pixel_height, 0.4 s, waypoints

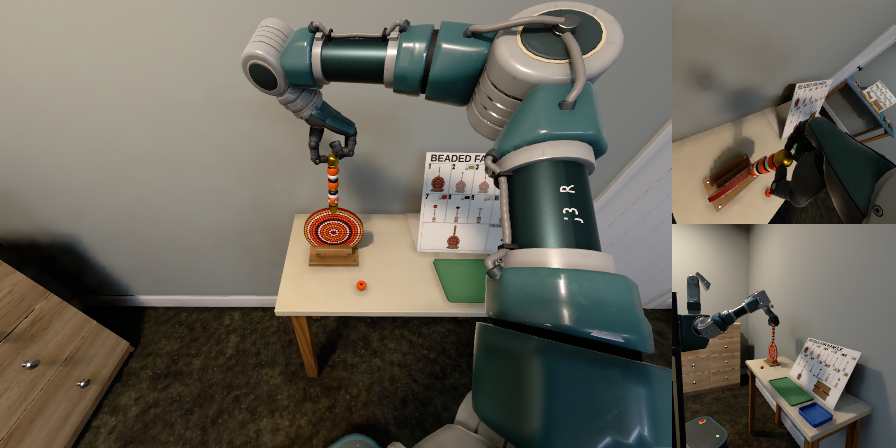R -7 240 468, -1 100 0, 89 0 46, 12, tips 18 28 107, 17 67 108, 6 44 74, -10 40 66, -21 39 60. Base. Head -25 42. Camera 554, 0 67 74, 100 0 0

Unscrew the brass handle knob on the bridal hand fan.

R332162314500430500488t501507497i501490497m500500496r500500496l501500497 B500500500 E501500
